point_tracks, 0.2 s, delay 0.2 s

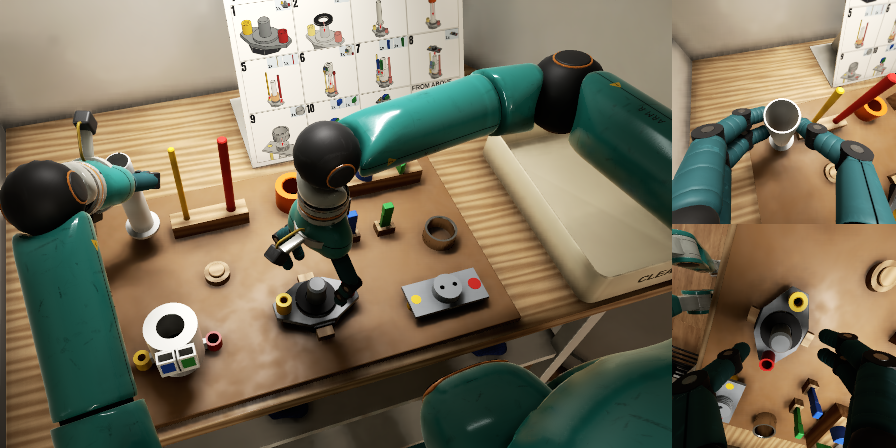R -27 71 802, -7 62 79, -73 -57 38, 74, tips 0 -46 146, 12 45 147, -12 45 147. L -284 -63 779, -4 -17 98, 100 3 5, 25, tips 0 20 145, 12 -23 146, -12 -22 146. Base. Camera 770, 6 -61 -79
0: (320.2, 220.9, 0.708)
1: (340.5, 296.1, 0.785)
2: (291.5, 254.9, 0.820)
3: (0.000, -0.046, 0.146)
4: (0.012, 0.045, 0.147)
5: (-0.012, 0.045, 0.147)
10: (88.6, 185.0, 0.661)
11: (139.2, 176.1, 0.780)
12: (104.7, 175.1, 0.778)
13: (0.000, 0.020, 0.145)
14: (0.012, -0.023, 0.146)
15: (-0.012, -0.022, 0.146)
base: (0.000, 0.000, 0.000)

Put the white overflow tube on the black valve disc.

0: (358.1, 169.4, 0.730)
1: (343.9, 253.1, 0.799)
2: (309.0, 201.2, 0.835)
3: (0.000, -0.047, 0.146)
10: (138.1, 180.3, 0.611)
11: (187.3, 176.1, 0.729)
12: (163.3, 172.5, 0.730)
13: (0.000, 0.000, 0.137)
14: (0.012, -0.007, 0.141)
15: (-0.012, -0.006, 0.141)
